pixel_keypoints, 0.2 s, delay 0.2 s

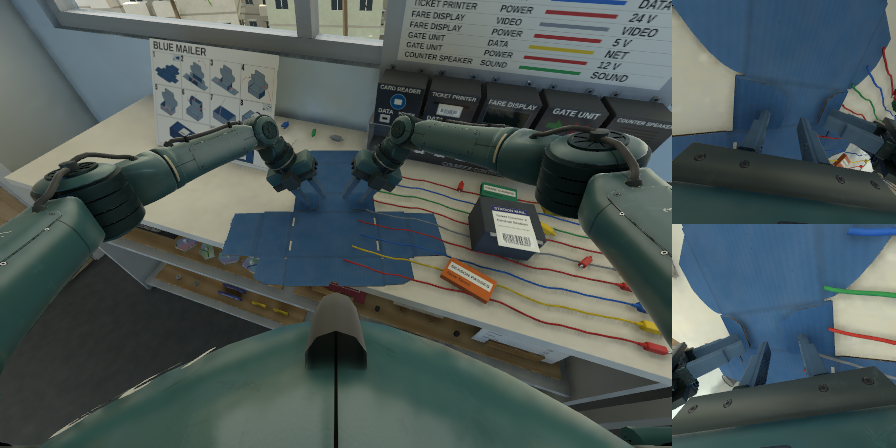R 47 -69 681, -49 56 67, 87 32 37, 40. L -55 -68 681, 48 56 67, 88 -31 -37, 39. Base. Head 0 50. Camera 1257, 0 -65 -76

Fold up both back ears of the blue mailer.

R545415501505457496528471500 L450416501490459497467472501 B500500500
